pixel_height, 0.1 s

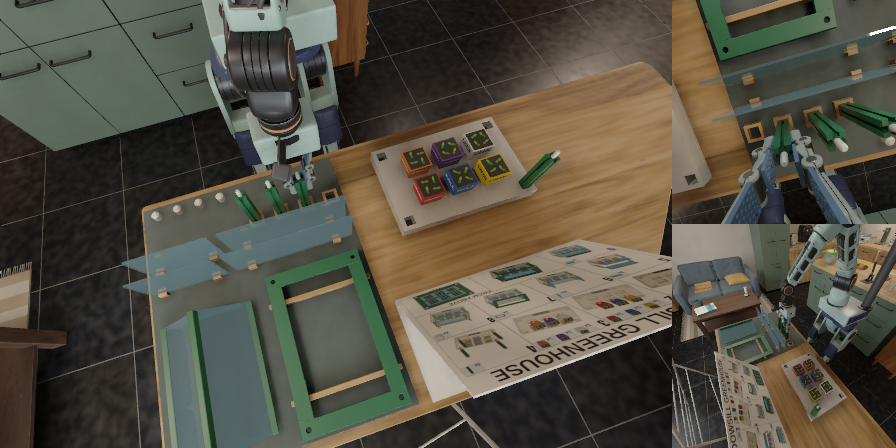R -97 547 311, 0 100 -1, -95 0 -30, 19. Base. Camera 673, -4 93 37, 100 4 0

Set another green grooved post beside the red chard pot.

R298179131500500500492 B500500500
